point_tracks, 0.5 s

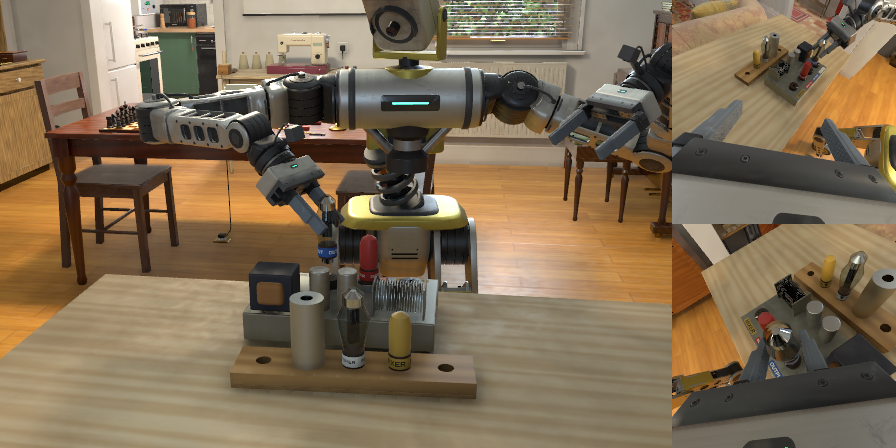R -14 -3 1209, 64 74 -21, -55 26 -79, 40. L 397 -132 1192, -77 63 -9, -34 -28 90, 110. Camera 1355, -1 -95 -31
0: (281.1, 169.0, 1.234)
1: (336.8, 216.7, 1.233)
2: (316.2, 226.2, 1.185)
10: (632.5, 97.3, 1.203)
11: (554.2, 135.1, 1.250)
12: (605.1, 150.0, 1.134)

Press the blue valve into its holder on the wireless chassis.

0: (281.7, 183.7, 1.242)
1: (330.5, 234.2, 1.225)
2: (323.4, 237.7, 1.208)
10: (632.5, 97.2, 1.203)
11: (554.1, 135.1, 1.250)
12: (605.1, 149.9, 1.134)
